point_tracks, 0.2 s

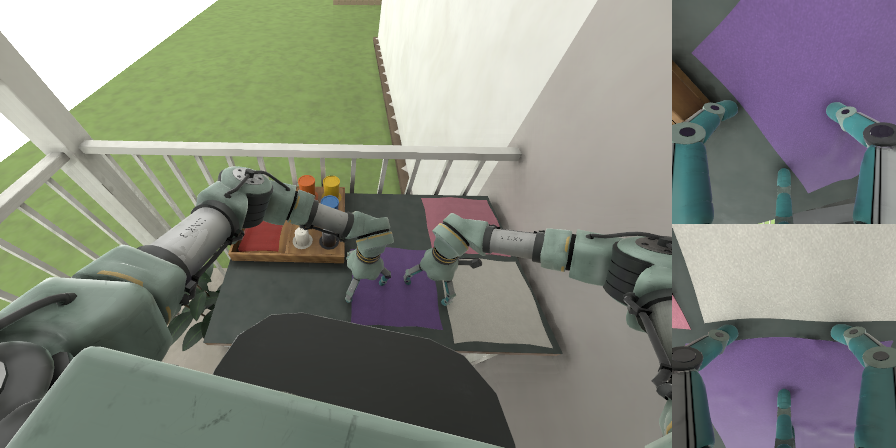R 274 169 745, 5 62 79, -55 67 -50, 111, tips 0 -65 147, 57 33 147, -51 30 147. L 74 167 748, -3 61 79, 100 7 -1, 112, tips 0 61 147, 57 -33 147, -57 -33 147. Base. Head 12 52. Camera 707, 0 -62 -78
0: (439.8, 260.1, 0.650)
1: (436.3, 263.8, 0.777)
2: (419.8, 299.0, 0.712)
3: (0.000, -0.065, 0.147)
4: (0.057, 0.033, 0.147)
5: (-0.051, 0.030, 0.147)
10: (365.4, 259.4, 0.653)
11: (382.5, 281.2, 0.747)
12: (337.7, 278.2, 0.748)
13: (0.000, 0.061, 0.147)
14: (0.057, -0.033, 0.147)
15: (-0.057, -0.033, 0.147)
base: (0.000, 0.000, 0.000)
head: (0.201, 0.901)

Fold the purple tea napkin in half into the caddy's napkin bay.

0: (436.7, 260.9, 0.654)
1: (434.6, 263.5, 0.782)
2: (416.9, 300.9, 0.713)
4: (0.058, 0.033, 0.147)
5: (-0.064, 0.035, 0.146)
10: (368.0, 260.3, 0.655)
11: (385.2, 282.2, 0.750)
12: (338.4, 278.8, 0.749)
13: (0.000, 0.071, 0.146)
head: (0.203, 0.901)
